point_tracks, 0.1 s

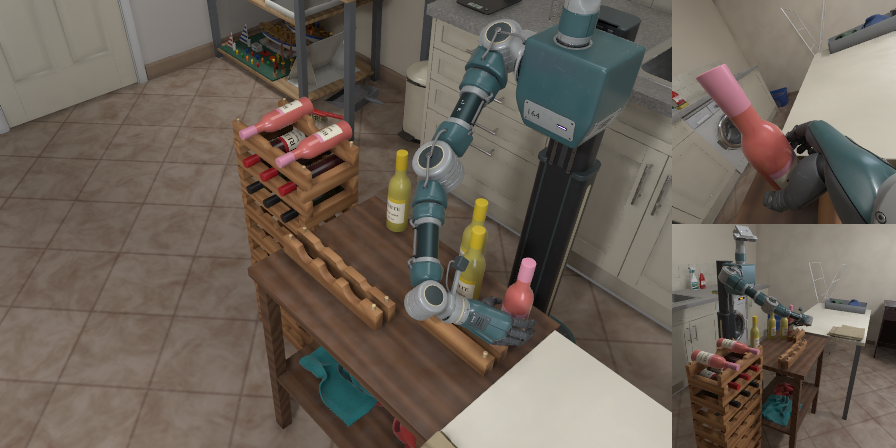R 388 194 1358, 67 -1 74, 65 50 -58, 73, tips 15 3 125, 21 91 126, 4 91 125, -13 92 122, -28 93 108. Base. Camera 1146, -1 -74 -67
0: (485.7, 318.8, 1.269)
1: (495.5, 299.8, 1.385)
2: (530.2, 324.5, 1.331)
3: (0.015, 0.003, 0.125)
4: (0.021, 0.091, 0.126)
5: (0.004, 0.091, 0.125)
6: (-0.013, 0.092, 0.122)
7: (-0.028, 0.093, 0.108)
base: (0.000, 0.000, 0.000)

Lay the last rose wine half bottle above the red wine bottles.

0: (485.8, 319.0, 1.270)
1: (495.5, 300.0, 1.386)
2: (530.1, 324.8, 1.333)
